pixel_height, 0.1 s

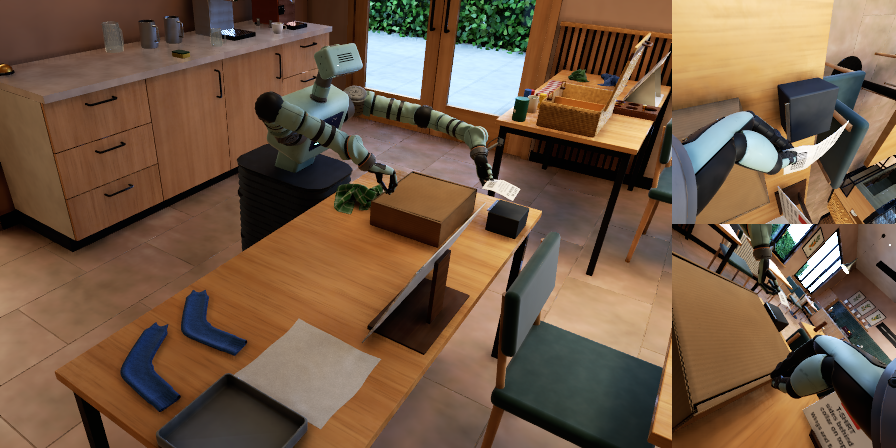R 195 807 1626, 21 98 -1, 98 -21 -6, 0, tips 12 36 104, 18 42 105, 3 43 105. L 571 814 1739, 10 -1 -99, 2 -100 1, 0, tips 12 -35 104, 18 -41 105, 2 -43 105. Base. Camera 968, 1 50 87, 100 -2 0

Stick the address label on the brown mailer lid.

R387189162t500503499i500498499m500500500 L483175167495500510500t504470482i497524486m502511494 B500500500
